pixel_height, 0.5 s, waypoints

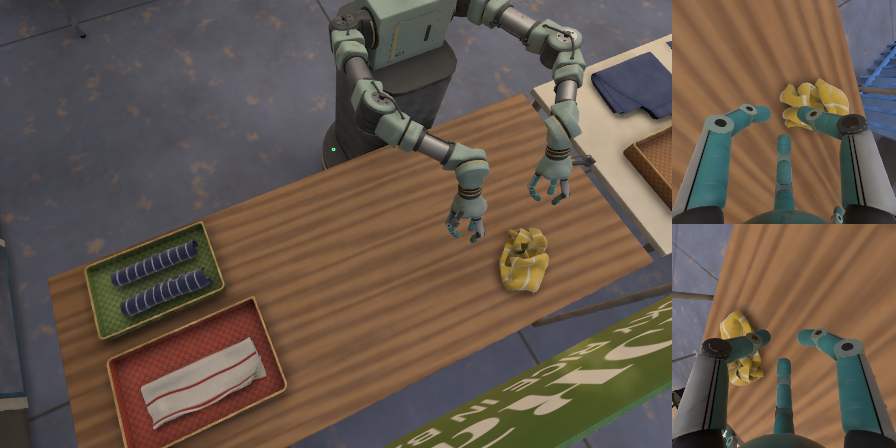R 390 1058 396, 19 88 -43, -37 47 80, 36, tips 0 -26 147, 23 13 147, -23 13 147. L 652 1060 518, 20 88 -43, 37 -47 -80, 36, tips 0 26 146, 23 -13 147, -23 -13 146. Base. Camera 1203, 0 93 37, 100 -1 0

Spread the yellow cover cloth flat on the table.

R466232145500500500499t500500500i500500500m500500500 L547195144500500500501t500500500i500500500m499499500 B500528500
